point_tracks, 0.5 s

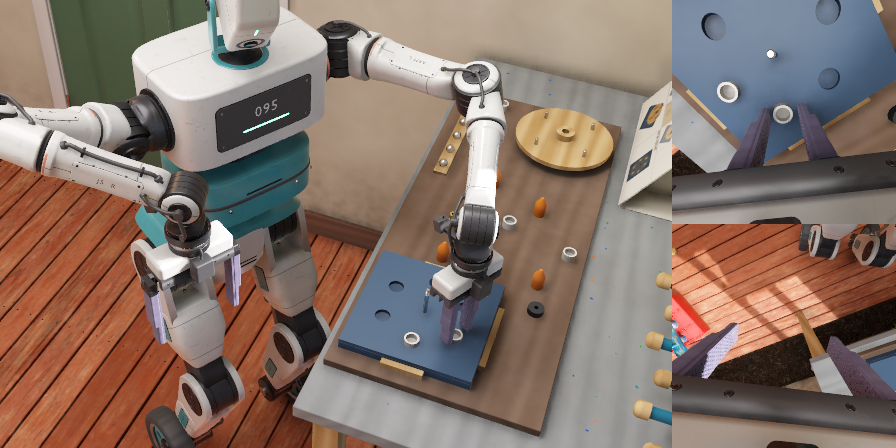R -229 150 1485, -4 73 68, 79 -40 47, 128. L 218 191 1637, -4 73 68, 77 -41 49, 40. Base. Camera 1312, 4 -73 -68
0: (190.5, 263.2, 1.403)
1: (156.1, 334.7, 1.450)
2: (233.6, 294.6, 1.519)
10: (464.5, 283.1, 1.555)
11: (466.7, 320.8, 1.651)
12: (443.6, 336.4, 1.622)
base: (0.000, 0.000, 0.000)

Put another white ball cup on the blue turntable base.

0: (190.3, 263.2, 1.403)
1: (155.9, 334.7, 1.450)
2: (233.5, 294.6, 1.519)
10: (494.8, 249.5, 1.563)
11: (494.5, 287.6, 1.662)
12: (473.1, 304.9, 1.629)
